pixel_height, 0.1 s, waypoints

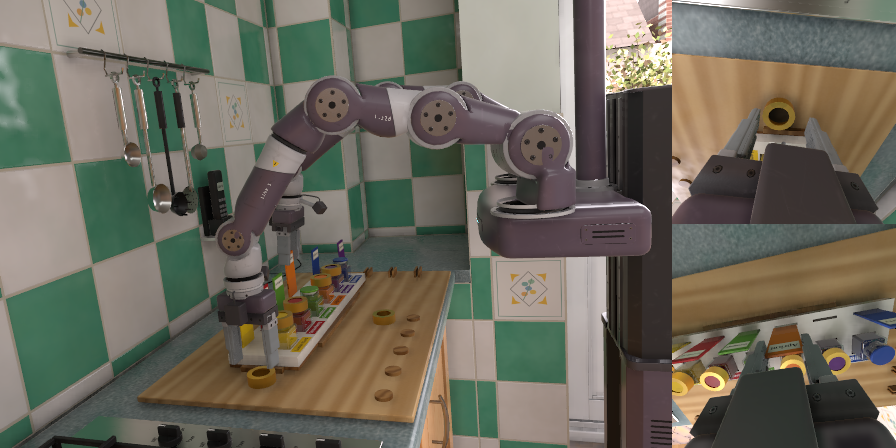R -145 286 1211, -11 99 3, 29 0 96, 49. L -185 379 850, 0 100 0, -92 -1 39, 66. Base. Camera 443, -2 18 98, 100 10 0

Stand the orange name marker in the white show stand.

R288256156500500500490 L253357062500500500500 B500500500
